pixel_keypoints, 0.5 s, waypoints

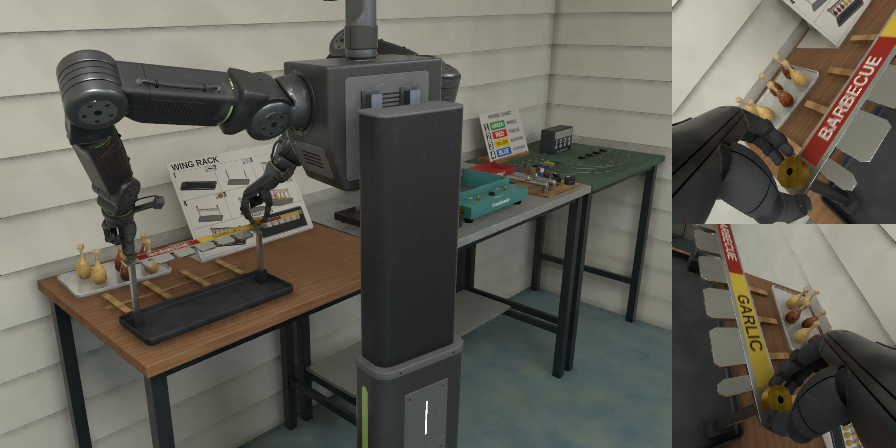R -197 -14 1604, 1 95 32, -100 -1 6, 19, tips 12 23 104, 20 53 106, 5 55 106, -8 35 48, -18 34 44. L -448 65 1384, 3 95 31, 39 28 -88, 36, tips 12 -15 105, 19 -64 105, 6 -63 106, -8 -34 56, -18 -32 50. Base. Camera 1534, -2 -95 -32

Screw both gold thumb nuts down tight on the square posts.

R419421501424491496420488506t503521493i498488496m500491496r500500500l500500500 L287463501302544510287538493t500501500i500500500r500500499l500500499 B500500500
